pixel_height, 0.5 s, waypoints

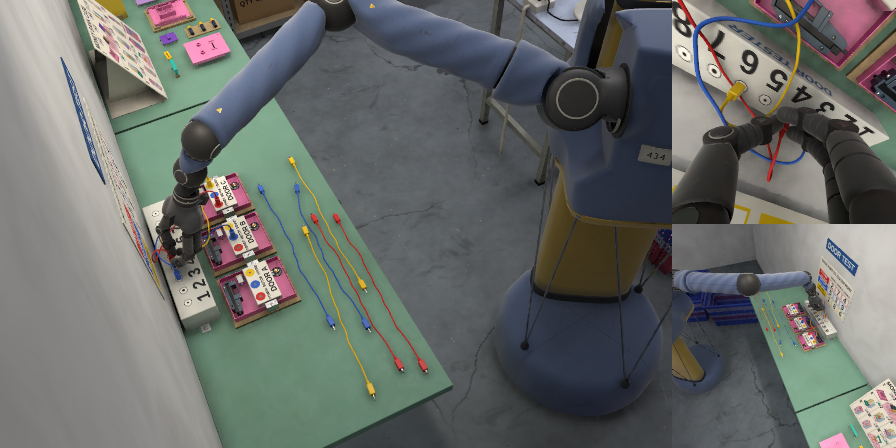R -507 1273 954, -35 91 -20, 77 16 -61, 0, tips 0 -12 174, 15 0 169, -15 14 176. Base. Camera 1375, -6 78 63, 100 8 0

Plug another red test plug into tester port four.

R175255094t500512494i500497498m501481491 B500500500
